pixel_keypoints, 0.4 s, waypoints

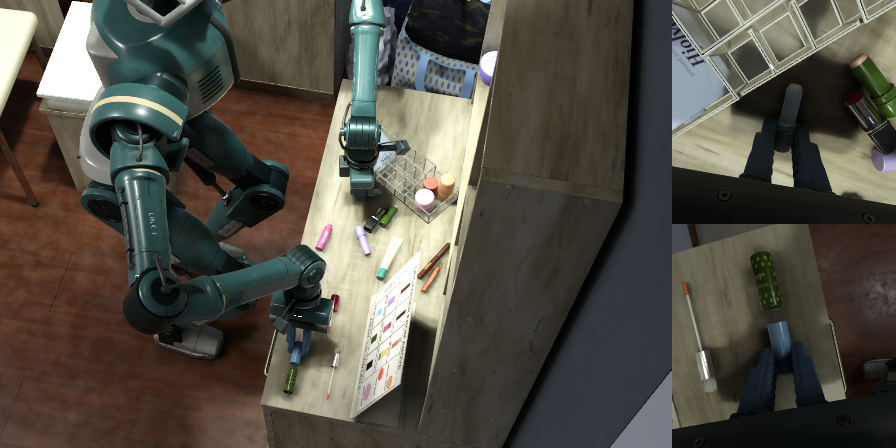R -72 236 1849, -8 77 63, -98 -18 10, 16. L 52 -70 2036, 0 51 86, 1 86 -51, 16. Base. Camera 1722, 1 -52 -86

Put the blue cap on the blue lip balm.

R466601491469670492458668491 L525390493523447493524436490 B500500500
